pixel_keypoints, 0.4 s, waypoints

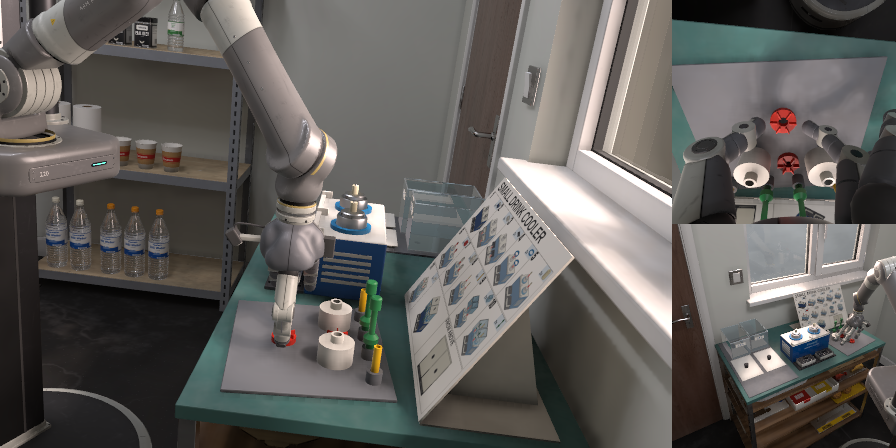R -82 156 1014, -11 94 32, 3 -32 95, 50, tips 0 -38 176, 30 125 157, 0 35 178, -30 125 157. Base. Camera 507, 11 -95 -31

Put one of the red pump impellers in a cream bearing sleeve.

R454549503446667505450638501t500502500m500498500r500500501
